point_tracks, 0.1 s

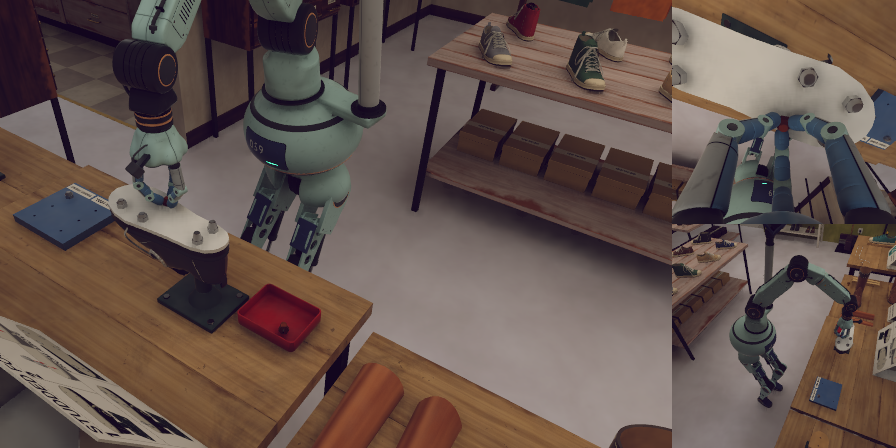R -312 -48 989, -7 79 61, -78 -43 46, 11, tips 0 -13 146, 8 9 146, -14 5 146. Base. Camera 1561, 6 -79 -61
0: (156.7, 139.5, 0.915)
1: (170.9, 200.3, 0.982)
2: (160.3, 193.6, 0.996)
3: (0.000, -0.013, 0.146)
4: (0.008, 0.009, 0.146)
5: (-0.014, 0.005, 0.146)
base: (0.000, 0.000, 0.000)

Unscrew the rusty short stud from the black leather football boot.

0: (157.3, 142.3, 0.920)
1: (170.5, 201.0, 0.990)
2: (163.3, 196.8, 0.999)
3: (0.000, 0.002, 0.138)
4: (-0.009, -0.004, 0.134)
5: (0.005, -0.004, 0.135)
